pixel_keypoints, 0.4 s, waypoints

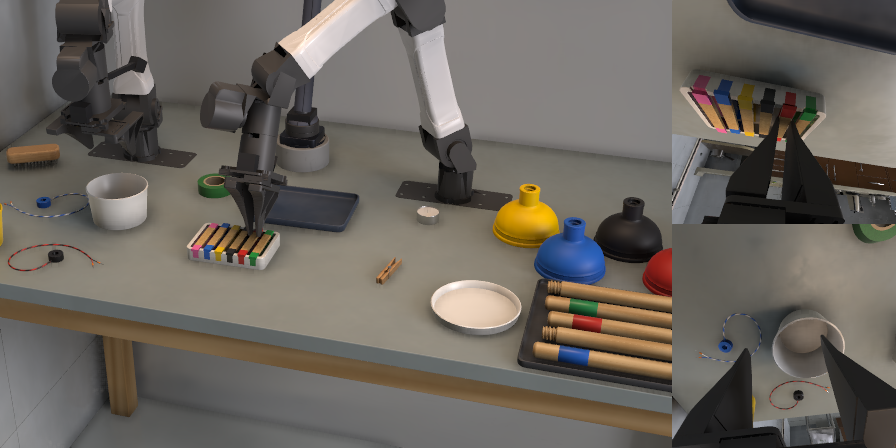R -377 -132 1882, 0 86 52, 96 15 -25, 75. L -130 8 1793, -14 99 -2, 96 13 -23, 11. Camera 890, 0 -88 -47

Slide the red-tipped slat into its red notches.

R269283500251376500302387500 L429397501432510499406504501
